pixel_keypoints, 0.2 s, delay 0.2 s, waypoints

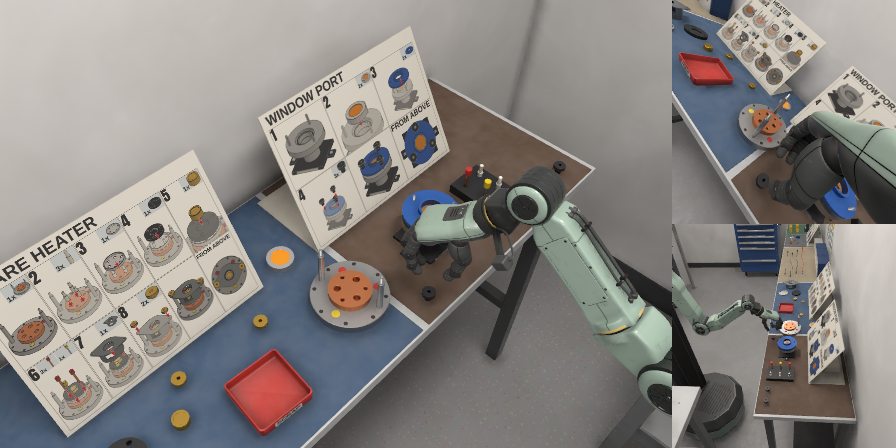R 176 79 1142, 0 65 76, -90 -33 28, 36, tips 19 29 148, 31 83 149, 8 84 149, -13 48 80. Camera 1899, 0 -65 -76

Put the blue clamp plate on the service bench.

R606489488614564487582546489t500500500i500501500m500500500r500500500
